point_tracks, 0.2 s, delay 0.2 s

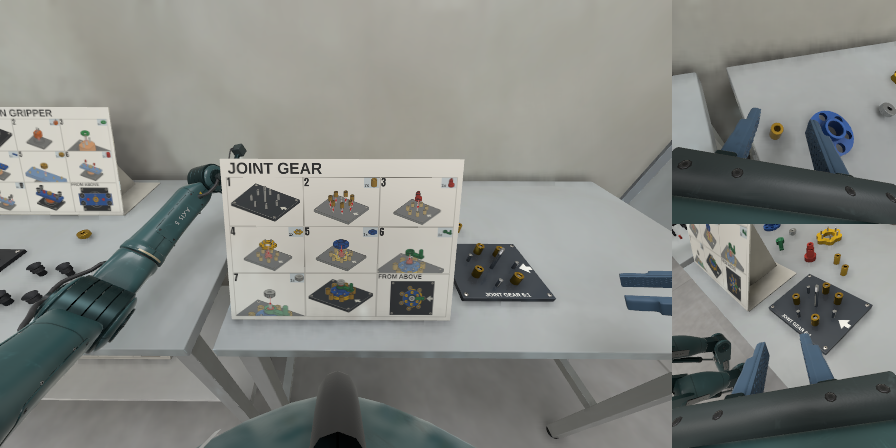R 439 99 356, -67 15 73, 57 -52 63, 38. L -187 -100 717, 45 -1 89, 84 35 -42, 54. Base. Camera 1295, 0 -77 -64
0: (804.4, 295.8, 0.268)
1: (638.5, 304.6, 0.338)
2: (630.4, 277.1, 0.374)
10: (239.2, 184.0, 0.610)
11: (281.2, 193.0, 0.702)
12: (262.9, 185.7, 0.733)
base: (0.000, 0.000, 0.000)

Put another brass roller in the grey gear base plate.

0: (804.5, 295.8, 0.268)
1: (638.6, 304.7, 0.337)
2: (630.5, 277.2, 0.374)
10: (239.8, 185.0, 0.614)
11: (279.2, 192.8, 0.709)
12: (265.3, 187.3, 0.733)
